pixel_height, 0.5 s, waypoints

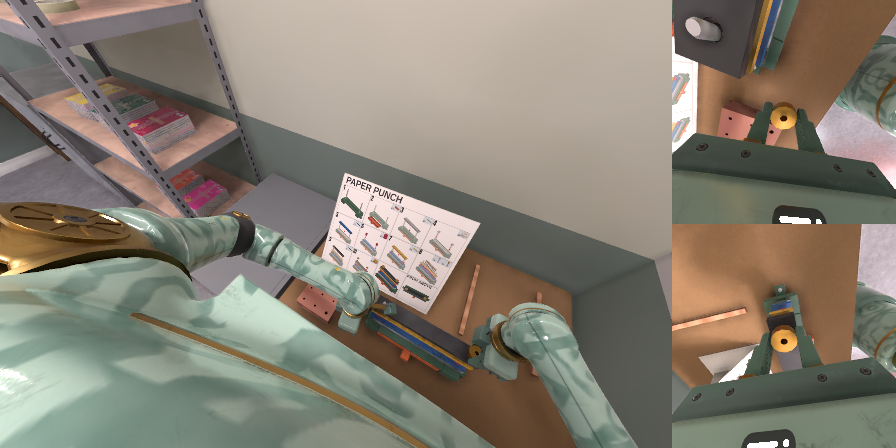R 334 608 88, 0 100 0, -53 0 -85, 33. L 47 677 184, 1 100 0, -37 0 -93, 33. Base. Camera 788, 0 78 62, 100 0 0

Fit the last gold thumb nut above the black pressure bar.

R476353180500500500492 L369303199500511500492 B500500500
